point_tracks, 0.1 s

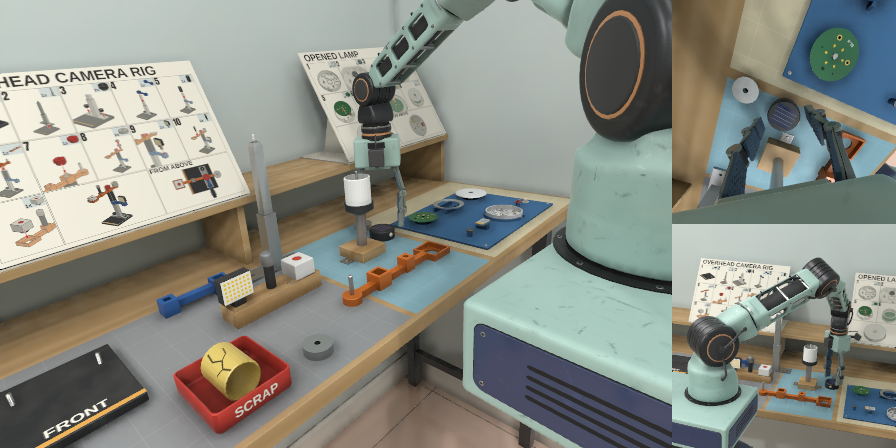R 103 -14 965, 9 94 34, 98 -3 -17, 72. Base. Camera 1227, -9 -93 -35
0: (377.3, 164.5, 0.924)
1: (360.2, 217.4, 0.973)
2: (400.9, 215.9, 0.957)
base: (0.000, 0.000, 0.000)

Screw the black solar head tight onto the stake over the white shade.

0: (377.7, 170.3, 0.928)
1: (360.7, 222.6, 0.977)
2: (401.2, 221.2, 0.962)
